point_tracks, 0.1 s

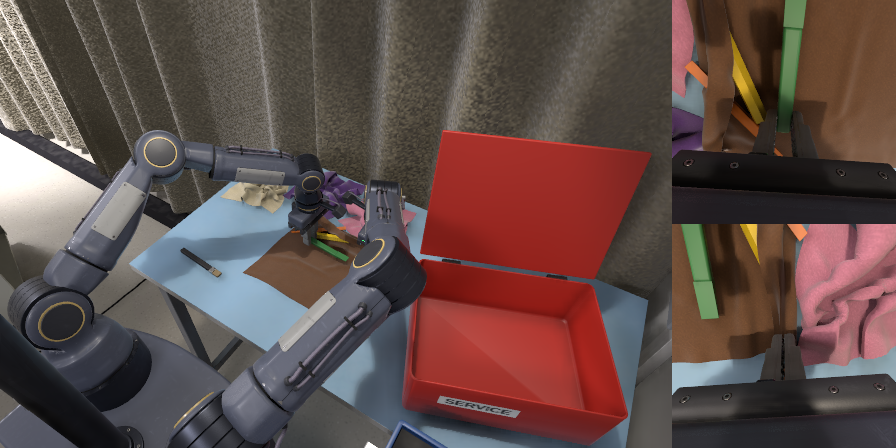R 97 57 1112, -2 53 85, 53 -72 45, 1. L -69 36 1137, -3 68 73, -58 58 -57, 15. Base. Camera 868, 0 -70 -72
0: (376.9, 220.6, 1.010)
1: (370.4, 248.1, 1.107)
2: (374.4, 242.0, 1.117)
10: (308.0, 204.3, 1.050)
11: (304.9, 240.5, 1.128)
12: (313.0, 232.7, 1.147)
base: (0.000, 0.000, 0.000)

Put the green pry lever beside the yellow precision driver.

0: (376.8, 220.6, 1.010)
1: (370.4, 247.9, 1.107)
2: (374.2, 242.2, 1.116)
10: (306.9, 206.8, 1.052)
11: (304.5, 242.2, 1.131)
12: (311.4, 235.5, 1.148)
